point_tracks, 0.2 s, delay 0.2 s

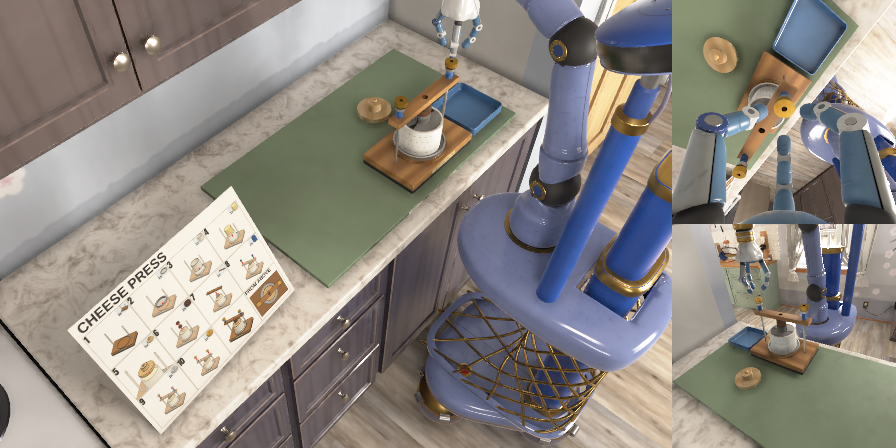R 288 -436 1524, 0 62 78, 75 51 -41, 43, tips 0 -30 146, 25 15 146, -25 15 146. Base. Camera 1231, -1 -62 -78
0: (460.6, 0.0, 1.430)
1: (442.5, 39.3, 1.537)
2: (463.8, 49.5, 1.511)
3: (0.000, -0.030, 0.146)
4: (0.025, 0.015, 0.146)
5: (-0.025, 0.015, 0.146)
base: (0.000, 0.000, 0.000)

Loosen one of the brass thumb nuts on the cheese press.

0: (460.3, 2.3, 1.433)
1: (442.2, 41.2, 1.540)
2: (463.5, 51.7, 1.513)
3: (0.000, -0.030, 0.147)
4: (0.026, 0.015, 0.146)
5: (-0.026, 0.015, 0.146)
